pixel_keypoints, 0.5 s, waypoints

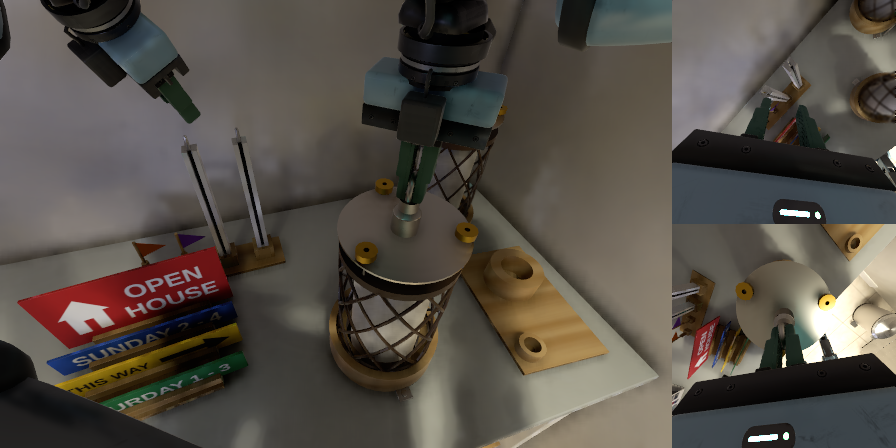R 83 -40 357, -1 72 70, 91 29 -29, 7. L -199 -154 411, 6 28 96, 73 65 -24, 36. Base. Head 18 44. Camera 1352, 0 -72 -70

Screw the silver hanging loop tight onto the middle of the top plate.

R601277504552429532602465469 L274188499 B500500500 E499500
